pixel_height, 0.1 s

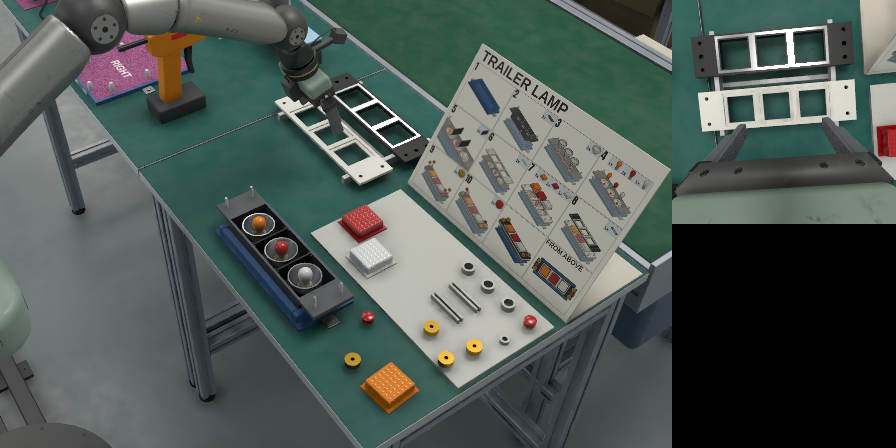R -23 991 1310, 26 95 17, 56 -1 -83, 108. Base. Camera 1089, 1 70 71, 100 -1 0

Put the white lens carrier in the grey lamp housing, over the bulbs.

R323109090502501498500 B500500500
